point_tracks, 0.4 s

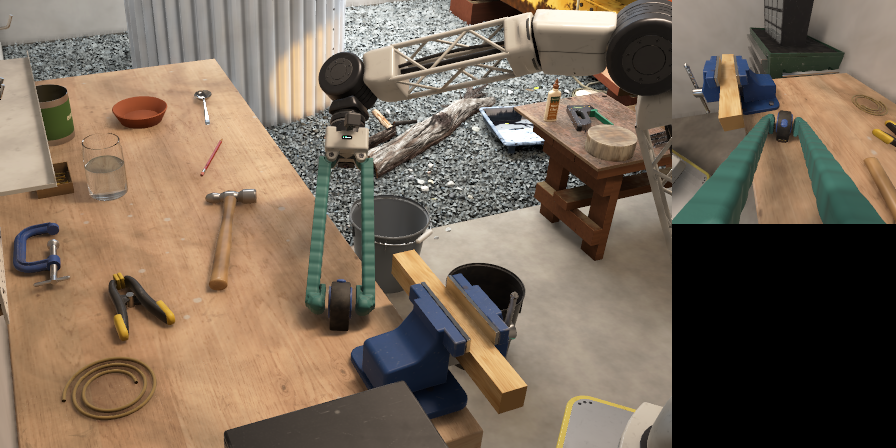R 7 126 1326, -4 94 -34, -100 -4 2, 50. Camera 1749, 2 -83 -55
0: (342.2, 230.6, 1.367)
1: (360.4, 299.2, 1.325)
2: (318.5, 297.5, 1.326)

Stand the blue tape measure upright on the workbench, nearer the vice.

0: (342.6, 223.0, 1.365)
1: (362.0, 291.6, 1.323)
2: (317.6, 289.8, 1.325)
